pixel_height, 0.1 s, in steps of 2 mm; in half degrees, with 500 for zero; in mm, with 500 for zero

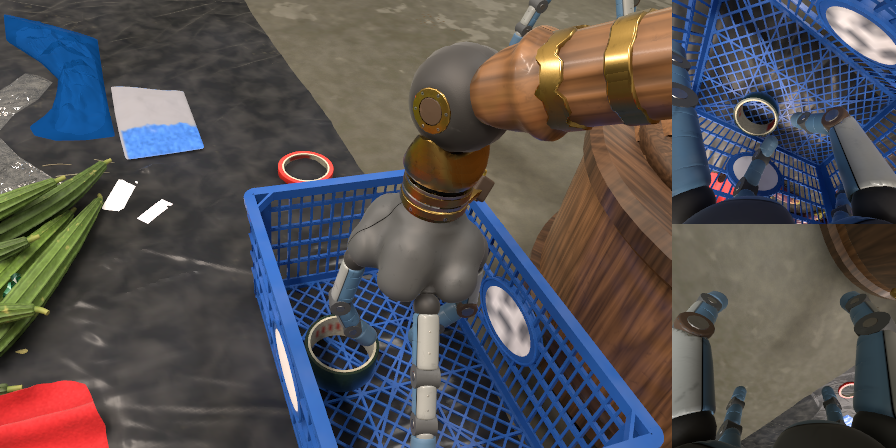R 431 364 921, 0 100 0, -94 0 -34, 195, tips 0 -110 179, 109 0 179, 0 109 179, -109 0 179. L 106 490 382, -3 100 -2, 100 3 8, 35, tips 0 27 179, 146 0 158, 0 -27 179, -146 0 158. Camera 595, 6 66 75, 100 -9 0

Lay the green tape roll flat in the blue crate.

R572036115500500500500 L388326052501517497500t500500500i500500500m500500500r500500500
